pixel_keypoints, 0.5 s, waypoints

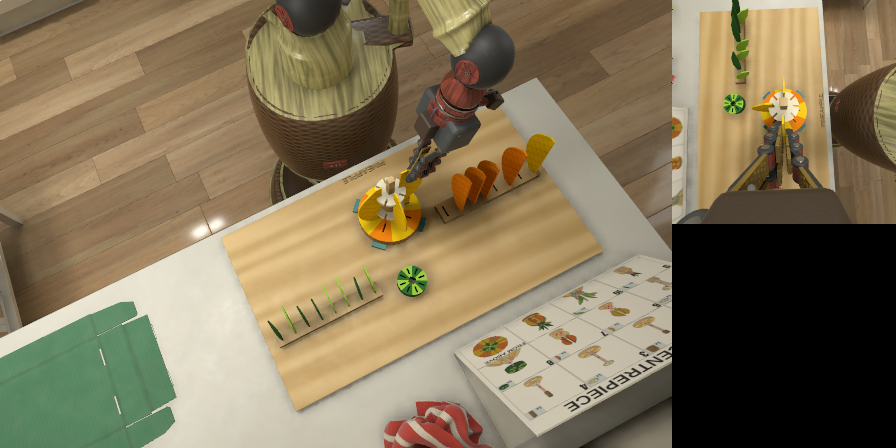R 145 -98 919, -17 44 88, -44 -83 33, 2. Camera 1028, -8 -33 -94

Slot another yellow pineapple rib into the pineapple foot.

R602361512581425512577415510
